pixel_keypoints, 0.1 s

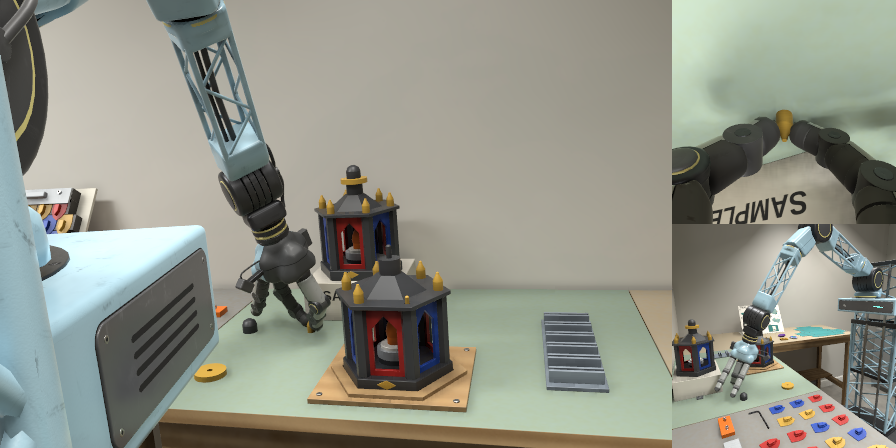R -50 169 1169, 32 84 43, -68 -11 73, 6, tips 0 -15 176, 30 120 161, 0 14 178, -30 120 161. Camera 423, -8 -98 -20

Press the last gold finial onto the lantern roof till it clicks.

R448551499475634501468630497t500507496i500494505m500488494r500493505
